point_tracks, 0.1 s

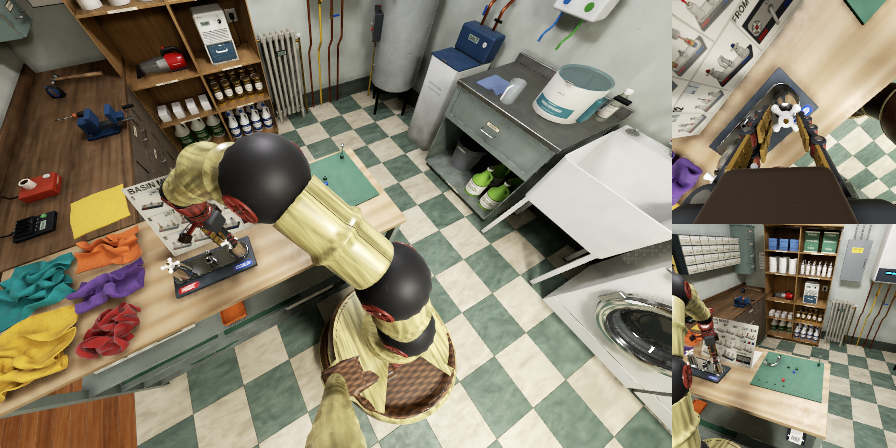R -390 59 800, 0 50 87, 95 26 -15, 39. Base. Camera 860, 1 -50 -87
0: (209.6, 222.5, 0.696)
1: (218.7, 237.2, 0.804)
2: (233.1, 241.7, 0.795)
base: (0.000, 0.000, 0.000)

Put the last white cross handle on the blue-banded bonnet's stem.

0: (210.6, 223.5, 0.701)
1: (220.5, 238.3, 0.809)
2: (232.9, 242.2, 0.801)
